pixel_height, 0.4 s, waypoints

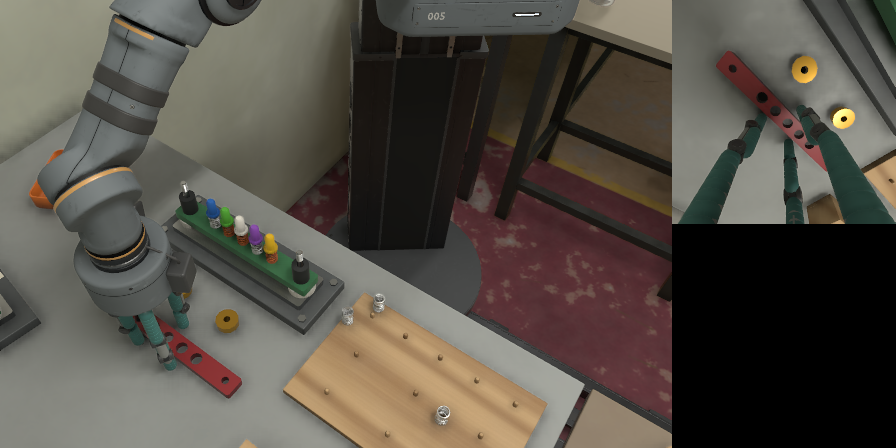R -231 721 399, 1 100 0, 59 -1 81, 55. Base. Camera 737, 0 77 64, 100 0 0

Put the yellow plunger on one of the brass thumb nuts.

R156321057 B500500500
